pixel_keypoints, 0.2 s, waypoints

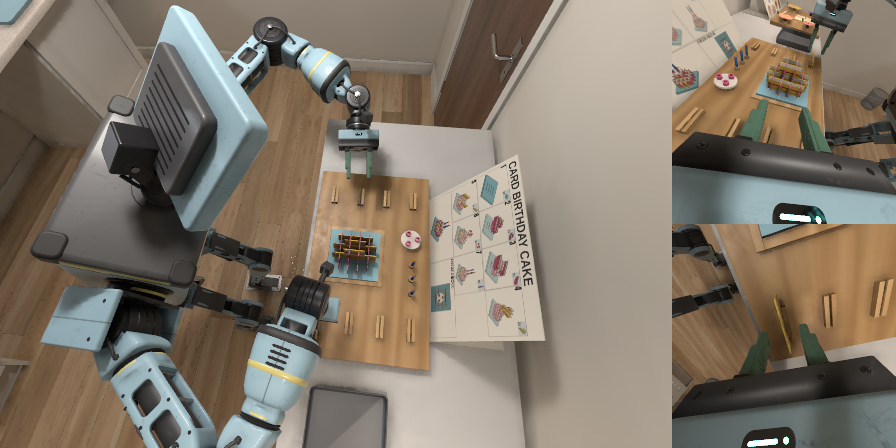R -45 224 787, 3 42 91, 99 11 -9, 42. L 63 -139 894, 0 100 -4, -100 0 3, 44. Base. Camera 898, -3 -41 -91

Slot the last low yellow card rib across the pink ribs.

R476623506469634504493638505 L521362500 B500500500
